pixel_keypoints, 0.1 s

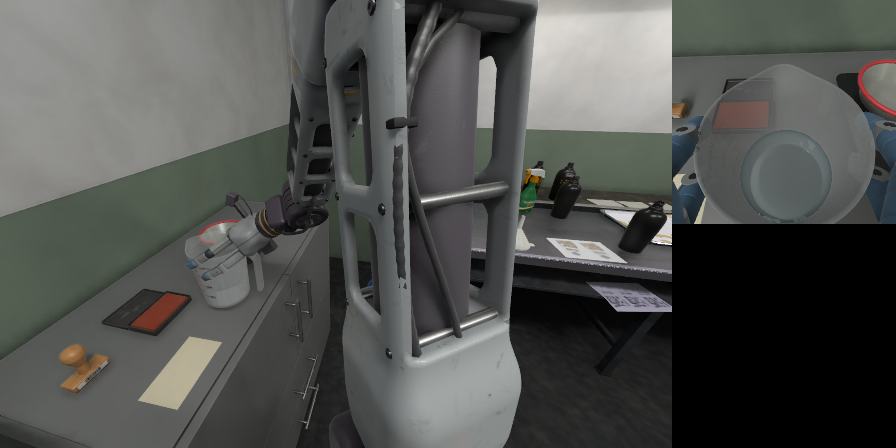R -259 63 566, -81 41 43, 22 -46 86, 111, tips 18 -64 147, 18 63 146, -18 60 147, -18 -59 147. Base. Camera 466, 0 -88 -48

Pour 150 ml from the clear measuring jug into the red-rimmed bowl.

R419492475364549487397507469t500527502i500456499m500458498r500542498 B500500500
